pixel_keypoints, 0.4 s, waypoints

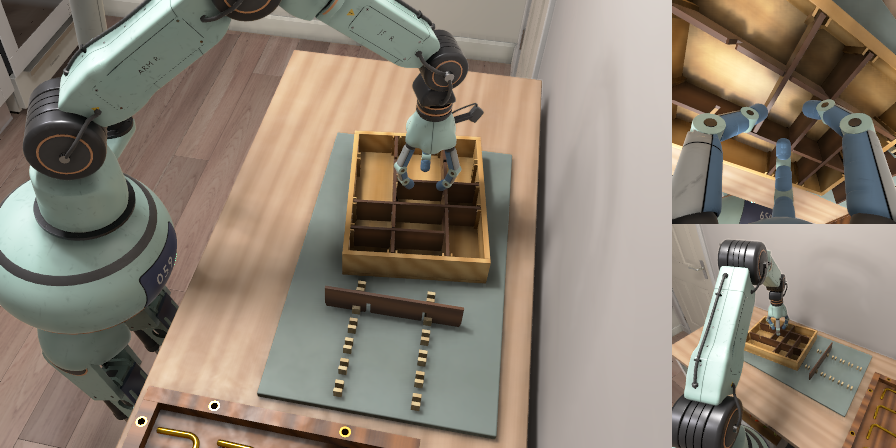R 164 -88 1345, 0 68 73, -9 73 -68, 45, tips 0 -28 147, 28 15 149, -28 15 148. Base. Camera 1024, 0 -68 -73

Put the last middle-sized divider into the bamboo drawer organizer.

R576439410572497416569535416t500500500i496499498m504499498 B500500500
